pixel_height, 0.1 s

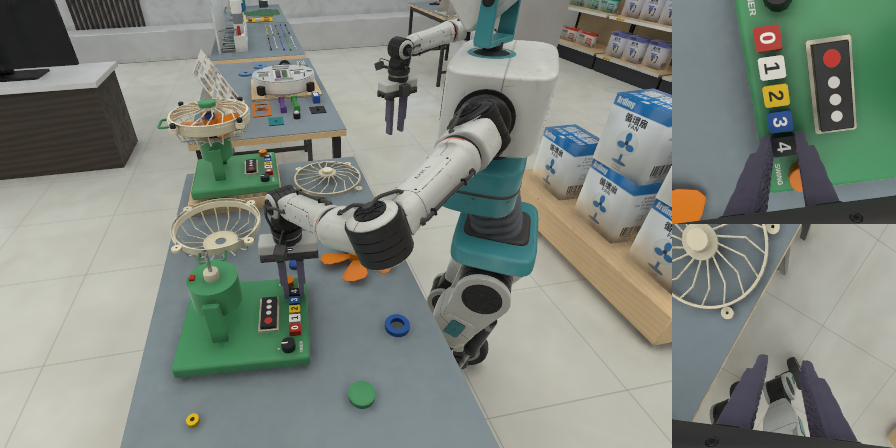R 189 544 1301, 0 100 0, 84 0 54, 38. L -119 704 697, 0 100 0, -99 0 -10, 25. Base. Camera 756, -1 59 81, 100 2 0

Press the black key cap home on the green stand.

R393128211500500500500 L293293044500500500475 B500500500
